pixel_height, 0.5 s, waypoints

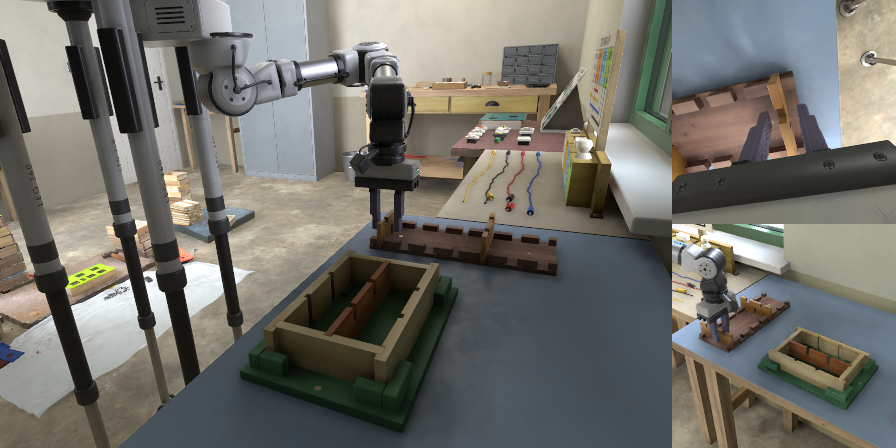R 86 281 748, 0 100 0, -90 0 44, 32. Base. Camera 320, -2 35 94, 100 4 0

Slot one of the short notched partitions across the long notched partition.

R386225033500500500468
